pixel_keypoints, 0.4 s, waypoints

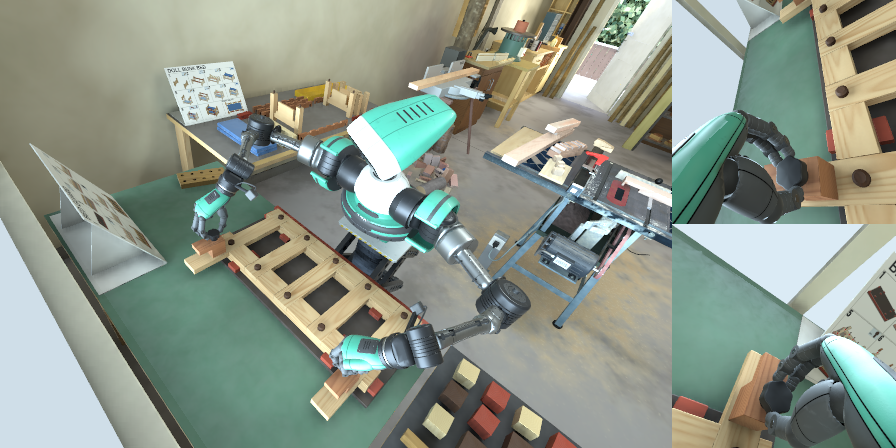R -374 24 982, -16 74 65, -75 33 -57, 29, tips 14 24 124, 24 69 125, 6 67 125, -10 43 56, -22 42 51. L 36 324 739, -17 75 63, 93 34 -16, 29, tips 16 -25 124, 24 -70 126, 6 -68 125, -10 -43 56, -22 -42 51. Base. Camera 849, 16 -74 -65

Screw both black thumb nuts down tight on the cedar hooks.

R373465498383512486371509513t502508498i499496499m500498499r500500500l500500501 L526668499518719491511699510t500494499i499504499m500503499r500500500l500500500 B500500500
